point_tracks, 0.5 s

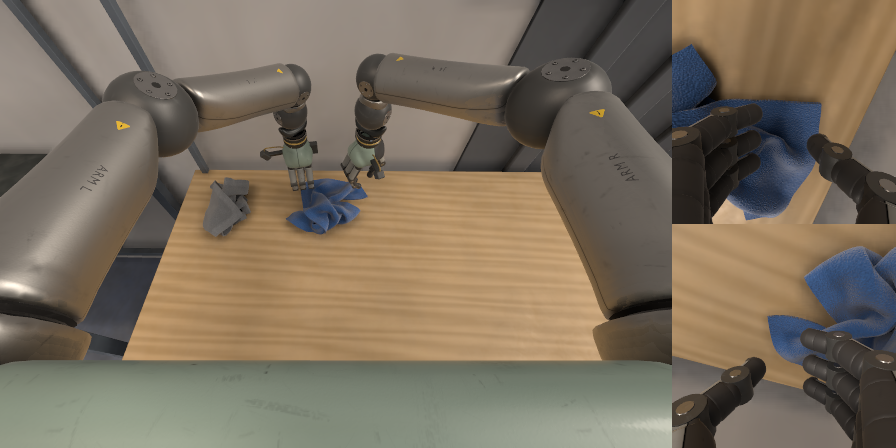R 76 -138 782, 0 43 90, -93 33 -16, 29, tips 0 -24 145, 23 22 146, 0 23 146, -23 23 147. L -101 -138 819, 1 50 87, -15 -86 49, 36, tips 0 28 145, 23 -26 147, 0 -26 147, -23 -26 147. Base. Head 0 57. Camera 1494, 0 -54 -84
0: (366.2, 146.2, 0.674)
1: (369.5, 172.1, 0.786)
2: (353.8, 177.4, 0.778)
3: (0.000, -0.024, 0.145)
4: (0.023, 0.022, 0.146)
5: (0.000, 0.023, 0.146)
6: (-0.023, 0.023, 0.147)
10: (296.0, 147.3, 0.715)
11: (300.6, 169.7, 0.833)
12: (302.2, 184.3, 0.805)
13: (0.000, 0.028, 0.145)
14: (0.023, -0.026, 0.147)
15: (0.000, -0.026, 0.147)
16: (-0.023, -0.026, 0.147)
base: (0.000, 0.000, 0.000)
head: (0.000, 1.000)

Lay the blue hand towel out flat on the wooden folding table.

0: (366.3, 146.2, 0.674)
1: (369.6, 172.1, 0.786)
2: (354.0, 177.4, 0.778)
10: (299.1, 145.4, 0.715)
11: (303.1, 168.0, 0.833)
12: (304.8, 182.6, 0.805)
15: (0.000, -0.027, 0.147)
